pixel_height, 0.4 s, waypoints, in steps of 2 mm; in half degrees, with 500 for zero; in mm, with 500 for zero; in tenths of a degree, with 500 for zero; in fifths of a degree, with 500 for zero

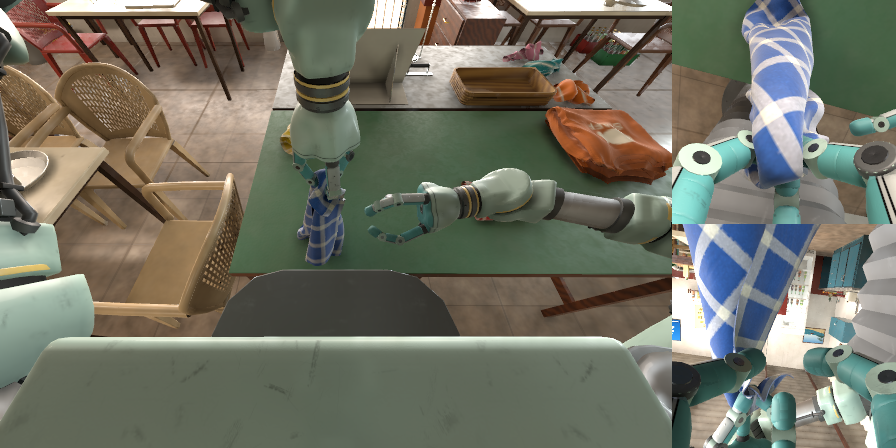R 72 359 238, -98 17 -8, 1 -39 -92, 31, tips 0 -23 147, 20 12 146, -20 12 147. L -16 292 257, 0 100 -1, 71 1 71, 1, tips 0 10 142, 7 -3 141, -8 -2 142. Base. Head 0 58. Camera 1389, 0 85 53, 100 0 0

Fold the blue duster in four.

R363207532485507503498t500501500i499499500m501500500 L323181551501467500519t500479486i474514477m527513477 B500500500 E499499
